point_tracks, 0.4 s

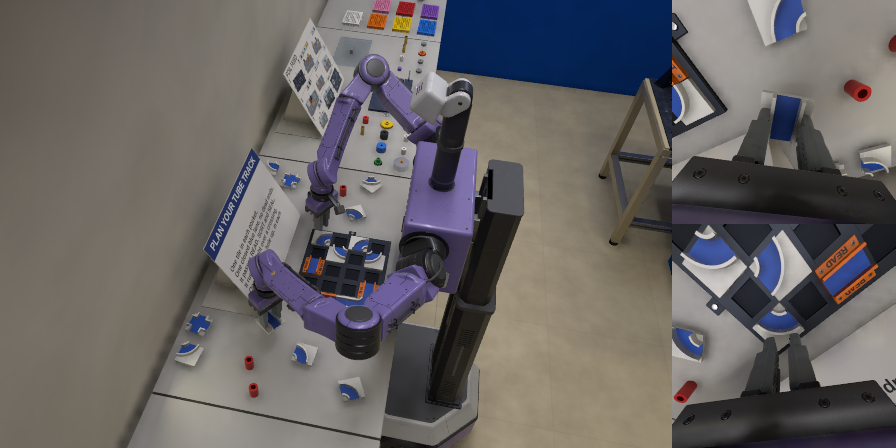R -46 -1 1830, -3 69 72, -68 52 -53, 16. L -177 250 1590, -4 69 72, -74 47 -48, 33. Base. Camera 1425, 3 -69 -73
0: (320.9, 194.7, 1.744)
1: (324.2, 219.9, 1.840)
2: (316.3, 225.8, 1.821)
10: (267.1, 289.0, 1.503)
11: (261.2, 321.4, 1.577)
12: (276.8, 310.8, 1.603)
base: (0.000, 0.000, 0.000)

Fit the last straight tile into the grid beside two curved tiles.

0: (314.3, 170.4, 1.821)
1: (317.5, 195.4, 1.918)
2: (310.7, 201.4, 1.898)
10: (286.2, 273.7, 1.538)
11: (283.9, 302.1, 1.622)
12: (290.8, 299.6, 1.629)
